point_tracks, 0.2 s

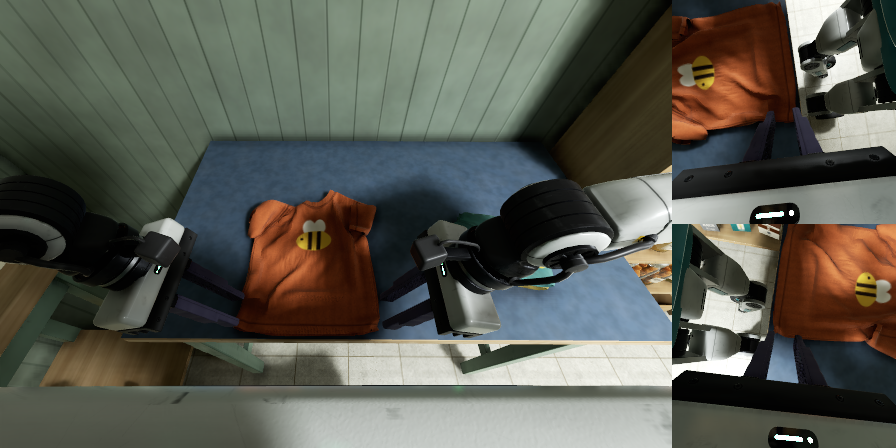R 89 139 420, -37 54 76, 0 -81 58, 33. L -170 136 421, 37 54 75, 0 81 -58, 30. Base. Head 0 54. Camera 481, 0 -58 -81
0: (440.6, 281.4, 0.330)
1: (392.2, 325.8, 0.405)
2: (388.2, 292.7, 0.436)
10: (166.5, 278.9, 0.331)
11: (226.4, 323.0, 0.406)
12: (233.8, 291.8, 0.436)
base: (0.000, 0.000, 0.000)
head: (-0.002, 0.950)

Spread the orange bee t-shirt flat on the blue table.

0: (451.4, 277.4, 0.317)
1: (399.4, 324.6, 0.392)
2: (394.6, 289.3, 0.424)
10: (153.8, 274.7, 0.319)
11: (217.3, 322.8, 0.393)
12: (226.5, 287.8, 0.425)
